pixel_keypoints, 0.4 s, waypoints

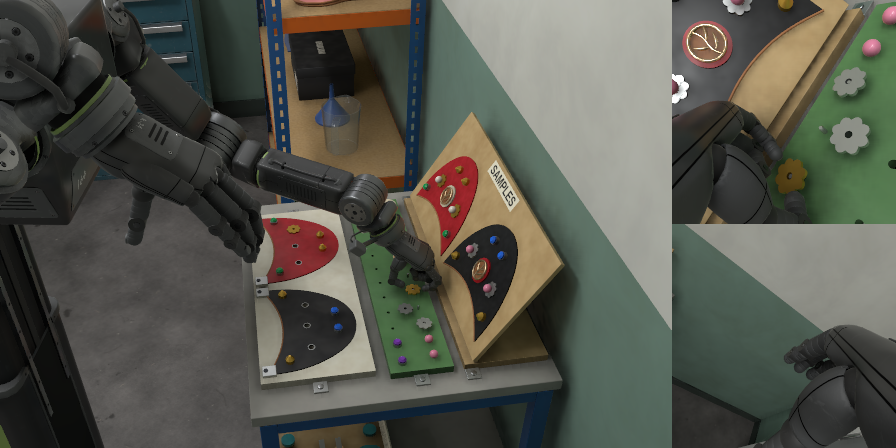R -118 9 620, 2 80 60, 100 1 -5, 81, tips 13 -10 103, 18 89 104, 3 90 105, -11 90 102, -24 88 86. L 141 119 1361, 2 80 60, -97 -14 22, 18, tips 14 -18 91, 14 -60 92, 5 -36 62, -8 -34 55, -18 -33 50. Base. Camera 923, -2 -80 -60

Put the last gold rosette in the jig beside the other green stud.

R335323500 L578524503568598503584602504t500495500i501506500m500500500r500500500l500500500 B500500500
